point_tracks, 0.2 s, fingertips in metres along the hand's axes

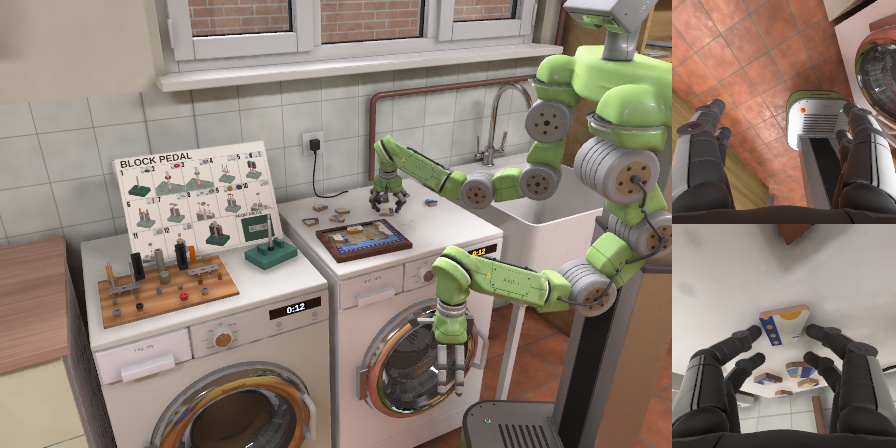R 181 -65 1812, 7 66 75, -99 -7 15, 49, tips 19 -32 147, 18 32 146, -18 32 146, -18 -32 147. L 245 318 1163, 1 90 43, 5 -43 90, 126, tips 18 74 147, 18 -74 147, -18 -74 147, -18 74 147. Base. Camera 1603, -1 -90 -43
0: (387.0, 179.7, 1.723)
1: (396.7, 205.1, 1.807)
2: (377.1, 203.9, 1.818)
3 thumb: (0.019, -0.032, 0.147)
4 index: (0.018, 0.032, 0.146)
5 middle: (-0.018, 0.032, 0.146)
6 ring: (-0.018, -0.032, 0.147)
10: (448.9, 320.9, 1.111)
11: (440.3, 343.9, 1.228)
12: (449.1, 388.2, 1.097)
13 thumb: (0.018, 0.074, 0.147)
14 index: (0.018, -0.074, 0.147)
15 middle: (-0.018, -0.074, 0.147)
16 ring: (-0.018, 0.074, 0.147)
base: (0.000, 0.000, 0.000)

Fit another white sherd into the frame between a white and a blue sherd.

0: (387.2, 180.7, 1.725)
1: (393.2, 206.2, 1.811)
2: (380.8, 205.4, 1.817)
3 thumb: (0.019, -0.020, 0.147)
4 index: (0.018, 0.020, 0.146)
5 middle: (-0.018, 0.019, 0.146)
6 ring: (-0.018, -0.019, 0.147)
10: (448.9, 320.9, 1.111)
11: (440.3, 344.0, 1.228)
12: (449.2, 388.3, 1.097)
